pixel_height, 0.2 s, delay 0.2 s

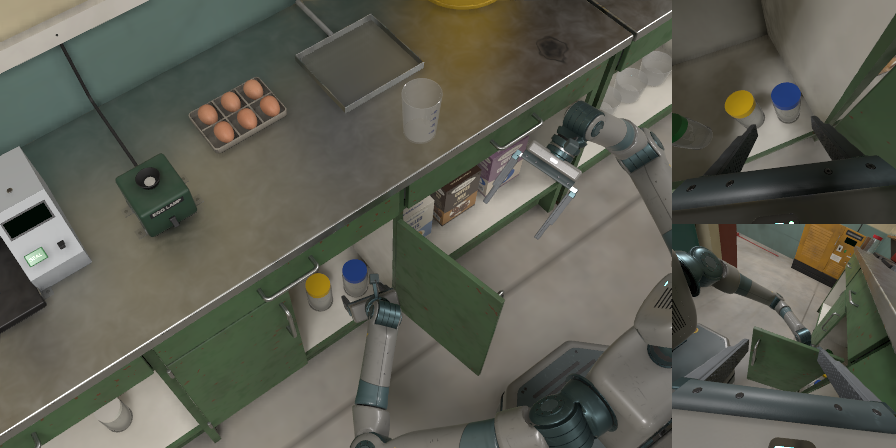R 319 1392 853, -58 57 -58, -78 -17 61, 128. L -37 1835 880, -22 76 61, 94 0 35, 100. Camera 1992, -5 85 52, 100 6 0

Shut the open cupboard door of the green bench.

R512215599500500500500 L360321201499494500500
